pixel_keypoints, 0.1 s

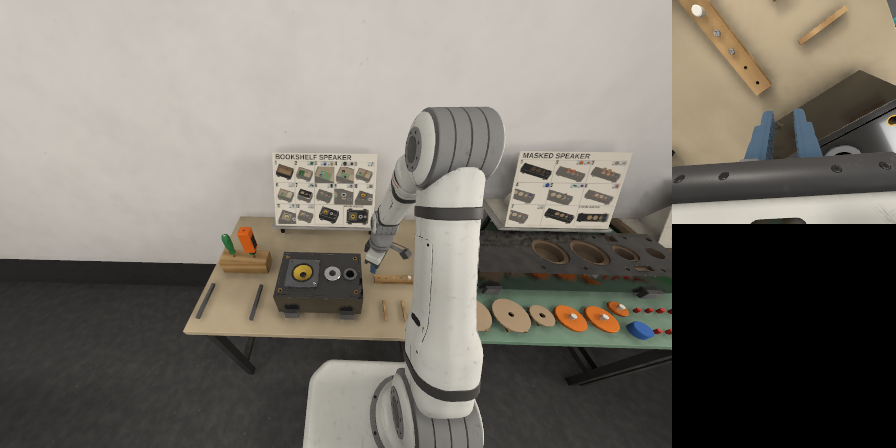R 141 156 810, 0 71 70, -53 60 -61, 20. Base. Head 2 44. Camera 816, 0 -72 -70

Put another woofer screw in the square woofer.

R556532536552557532548568533 B500500500
